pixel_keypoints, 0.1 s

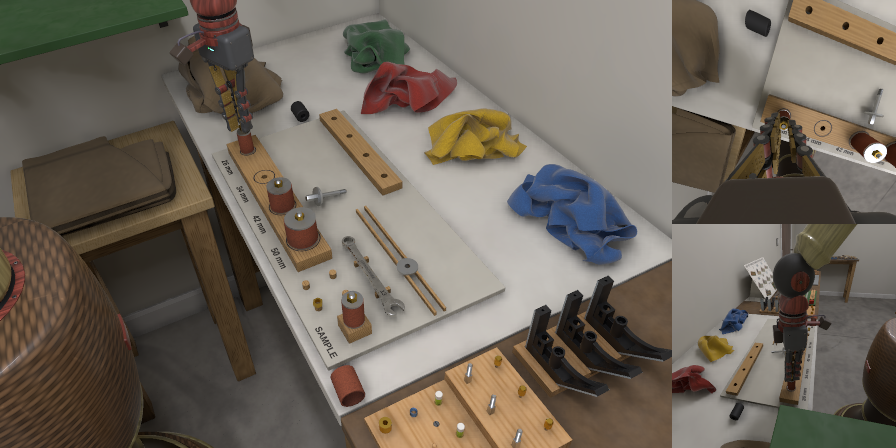R -172 -190 1085, 8 72 69, 73 43 -53, 11. Base. Camera 705, -7 -72 -69

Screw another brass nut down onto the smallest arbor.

R391256500403338501405350500
